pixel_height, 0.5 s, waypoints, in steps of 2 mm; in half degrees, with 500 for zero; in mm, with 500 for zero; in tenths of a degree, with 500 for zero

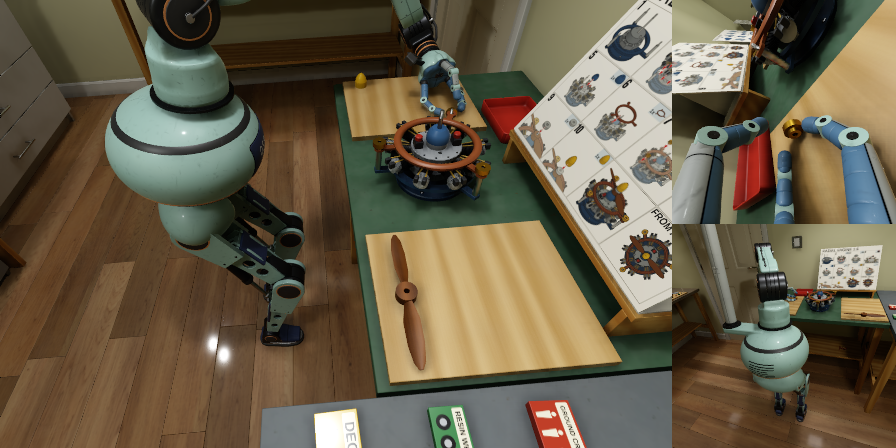R 260 501 833, 26 34 -90, -10 94 32, 45, tips 0 -29 147, 26 17 147, -27 17 147. Base. Camera 1342, -3 74 67, 100 4 0

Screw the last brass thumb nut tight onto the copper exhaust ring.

R451100423500500500498t500500500i499499499m502498500 B499500500
